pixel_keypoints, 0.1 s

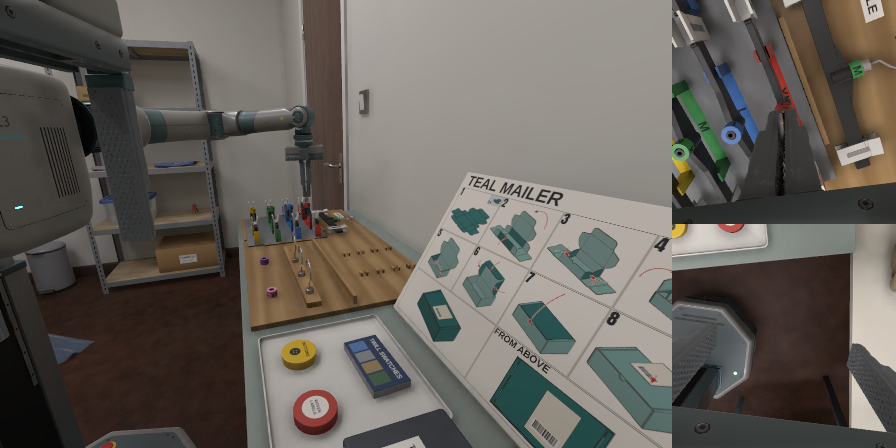R -165 22 203, 2 96 29, 6 29 -96, 128. L -105 -110 1139, 3 96 29, 100 -5 6, 3. Base. Camera 352, -3 -96 -29

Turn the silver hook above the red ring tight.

R185236499304499499128652499 L468402499471454496469453502 B500500500
